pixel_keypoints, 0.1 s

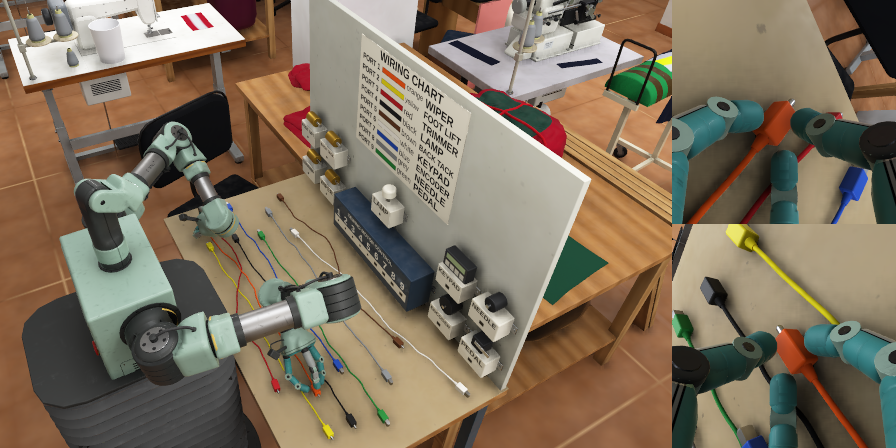R -55 400 1429, 40 91 -5, -36 21 91, 24, tips 0 -14 147, 20 11 146, -20 11 146. L -433 -4 1860, -44 1 90, -32 -94 -14, 24, tips 0 14 146, 20 -11 146, -20 -11 146. Base. Camera 1287, 2 -74 -68

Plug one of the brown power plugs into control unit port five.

R460647502482712505477712500i500500500m500500500 L380494487368488488372502487t500501500i501500499m499500499 B500500500
